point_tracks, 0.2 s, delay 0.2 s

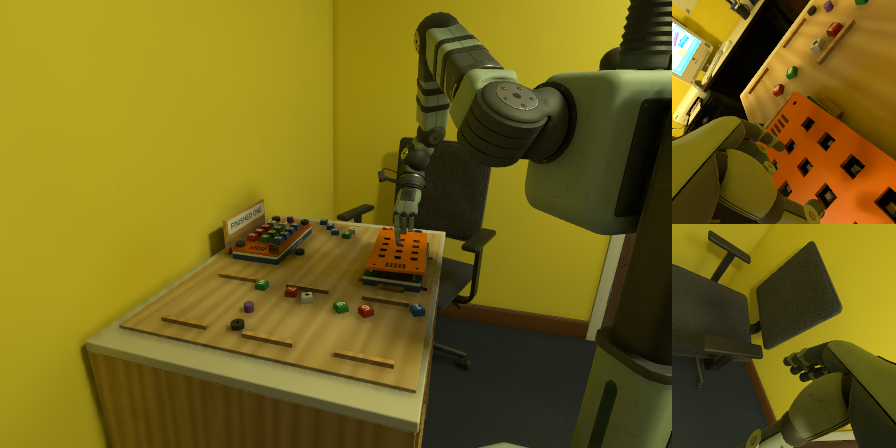R 607 -181 1075, 0 94 33, -13 -33 94, 81, tips 13 -10 103, 18 89 104, 3 90 105, -11 90 102. L 158 29 946, 0 94 35, 30 -33 90, 40, tips 14 -5 102, 12 -79 104, 6 -36 62, -8 -34 55. Base. Camera 433, 0 -94 -33
0: (561.2, 113.5, 1.035)
1: (565.2, 161.4, 1.028)
2: (541.4, 155.2, 1.122)
3: (0.013, -0.010, 0.103)
4: (0.018, 0.089, 0.104)
5: (0.003, 0.090, 0.105)
6: (-0.011, 0.090, 0.102)
10: (402.4, 187.3, 0.905)
11: (401.2, 230.5, 0.973)
12: (397.7, 239.2, 0.919)
13: (0.014, -0.005, 0.102)
14: (0.012, -0.079, 0.104)
15: (0.006, -0.036, 0.062)
16: (-0.008, -0.034, 0.055)
base: (0.000, 0.000, 0.000)

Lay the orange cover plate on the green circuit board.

0: (561.1, 113.5, 1.035)
1: (565.2, 161.4, 1.028)
2: (541.4, 155.2, 1.122)
10: (402.5, 187.1, 0.905)
11: (401.8, 229.0, 0.982)
12: (397.1, 240.5, 0.911)
13: (0.012, 0.007, 0.104)
14: (0.013, -0.089, 0.104)
